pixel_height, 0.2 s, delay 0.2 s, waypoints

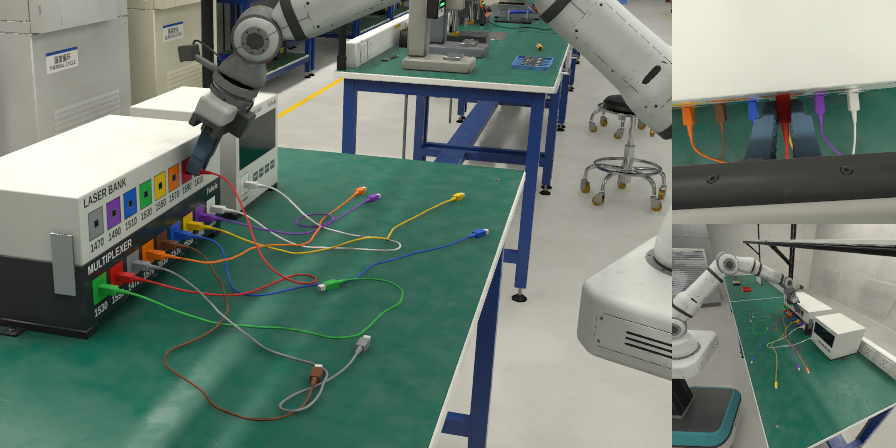R -199 367 1354, -42 90 13, 28 -1 96, 11. Base. Camera 521, 1 32 95, 100 -3 0

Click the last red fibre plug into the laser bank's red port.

R197164154500500500517 B500500500
